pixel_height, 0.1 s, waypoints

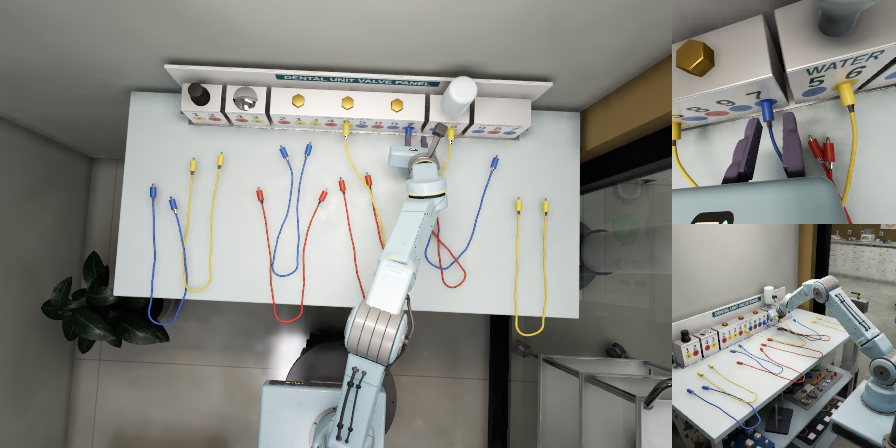R 200 1175 302, 6 65 76, 100 1 -8, 25. Base. Camera 1264, 0 100 9, 100 0 0

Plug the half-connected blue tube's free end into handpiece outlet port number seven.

R455151099500511500500 B500500500
